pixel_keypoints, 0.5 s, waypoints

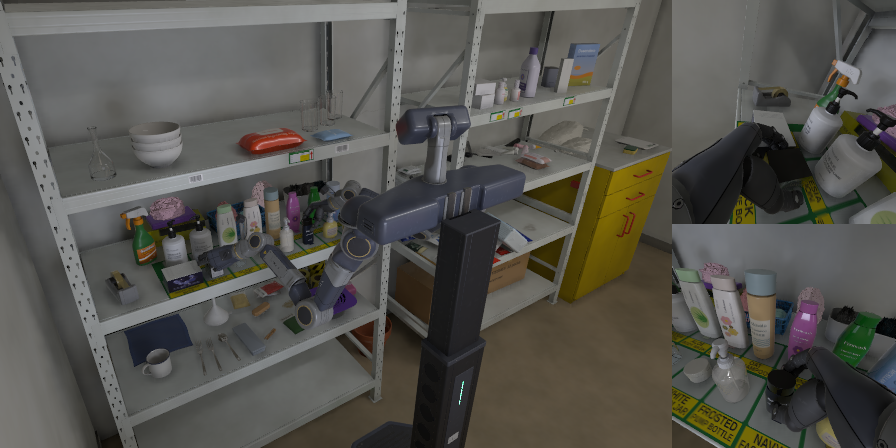R -109 9 1833, -44 89 15, -59 -41 70, 30, tips 16 25 124, 23 69 125, 6 70 125, -10 43 56, -22 41 51. L -443 120 1640, -46 21 86, 82 -26 50, 64, tips 15 -8 125, 24 -87 125, 7 -87 125, -10 -40 65, -22 -39 59. Base. Camera 942, 0 -88 -47

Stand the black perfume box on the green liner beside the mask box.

R485462500476507496468496503t500490500i500509500m500509500r500497508l501498507 L385541499389542501364555498t500501500i500499500m500499500r500500501l500500500 B500500500
